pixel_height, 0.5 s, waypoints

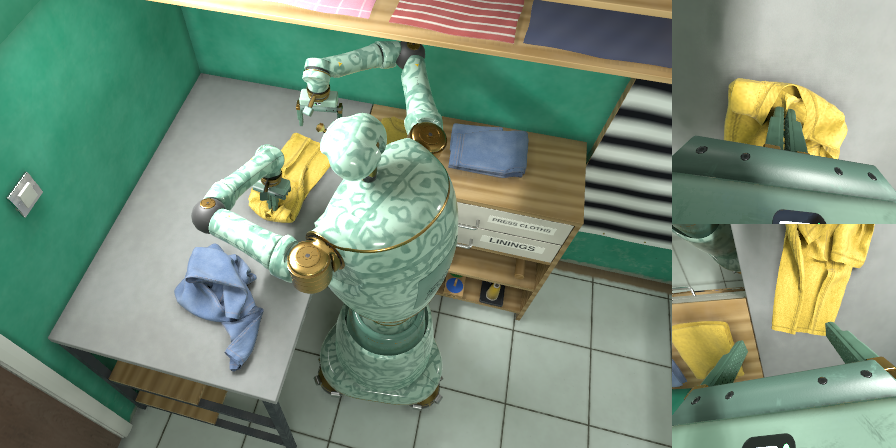R -80 1295 1208, -1 100 0, -99 -1 11, 110. L -238 1464 1009, -6 99 -13, -93 0 38, 4. Base. Camera 1501, -2 84 54, 100 2 0

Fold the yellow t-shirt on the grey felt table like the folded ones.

R319122206 L268205058515499494502 B500500500
